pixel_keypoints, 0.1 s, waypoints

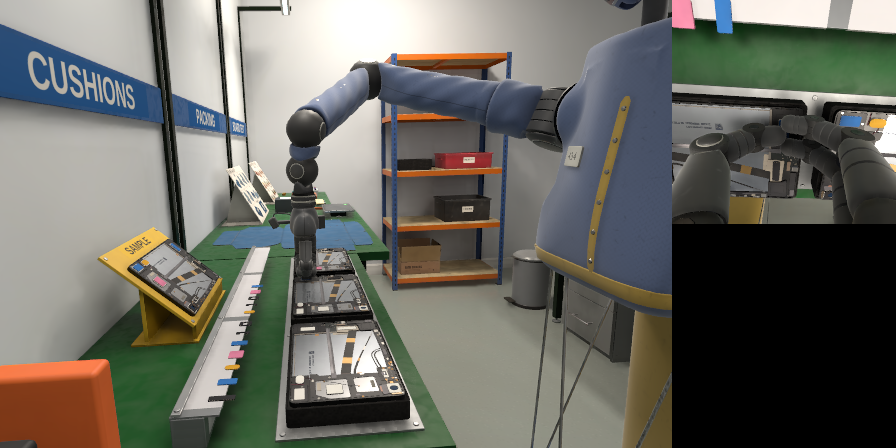R -73 131 1056, 3 98 19, -8 -19 98, 0, tips 0 -9 158, 15 6 159, -15 7 159. Base. Camera 1163, -3 -98 -18

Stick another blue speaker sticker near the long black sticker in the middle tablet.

R468515503470587502470583502t500501500i500499500m500500501 B500500500
